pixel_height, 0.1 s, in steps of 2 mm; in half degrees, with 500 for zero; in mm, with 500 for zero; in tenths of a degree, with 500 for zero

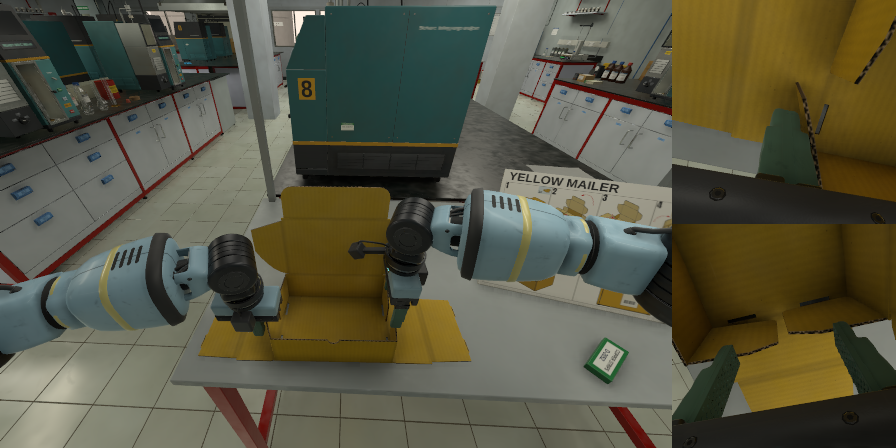R 119 456 336, -1 100 4, 2 -4 100, 78. L -159 496 301, 0 100 8, 100 0 -1, 0. Base. Camera 1393, 0 60 80, 100 0 0

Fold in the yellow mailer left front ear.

R392306460500500499501 L276324448496500500501 B500500500
